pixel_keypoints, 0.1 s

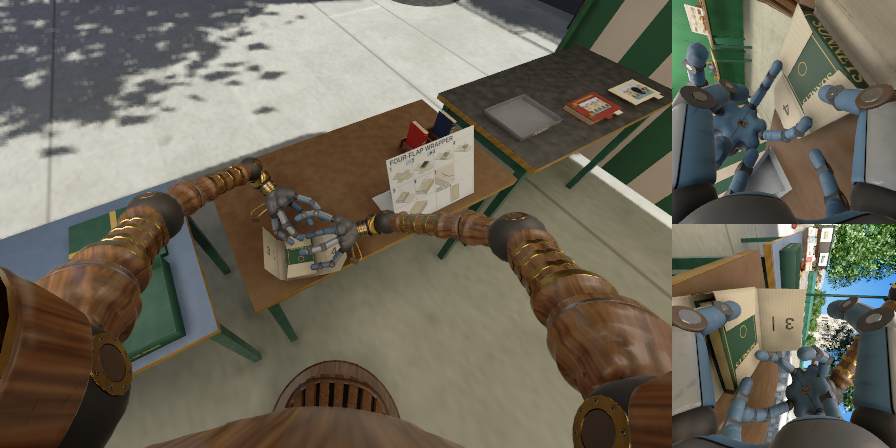R -98 66 963, -96 26 6, -26 -94 -23, 159, tips 0 -89 178, 90 0 179, 0 90 179, -90 0 179. L -112 19 1013, 65 74 16, -74 59 31, 131, tips 0 76 178, 76 0 179, 0 -75 179, -75 0 178. Base. Camera 948, 0 -55 -84

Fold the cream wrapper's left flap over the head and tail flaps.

R504515504478565503463488505t500495500i500500500m500500500r500500500 L446471503453526506485488500t500510500i500500500m500500500r500500500 B500500500
